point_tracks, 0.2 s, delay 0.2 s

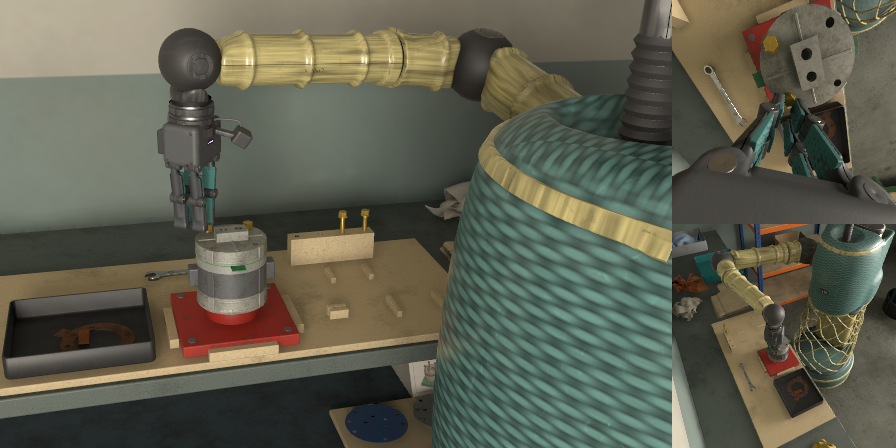R -210 -13 1214, -4 92 38, -31 35 -88, 12. Base. Camera 642, 3 -92 -38
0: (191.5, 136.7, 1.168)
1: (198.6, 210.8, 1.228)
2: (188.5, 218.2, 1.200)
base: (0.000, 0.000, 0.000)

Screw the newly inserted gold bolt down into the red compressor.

0: (200.8, 134.7, 1.179)
1: (211.3, 210.7, 1.231)
2: (193.5, 212.7, 1.221)
